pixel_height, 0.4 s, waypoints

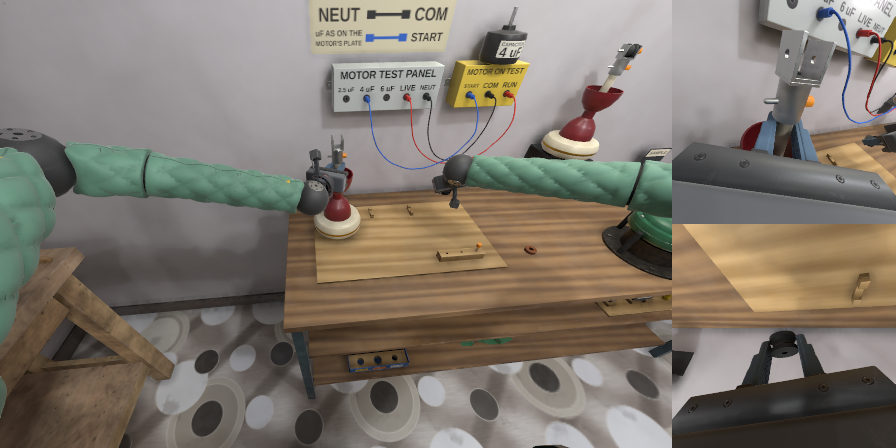R 403 535 784, 22 74 63, -96 29 -1, 35. L 5 401 717, 33 9 94, 94 0 -33, 21. Base. Head -6 42. Camera 668, 0 67 74, 100 0 0

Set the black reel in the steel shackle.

R427178202494460465466 L337165266500500500490 E500500
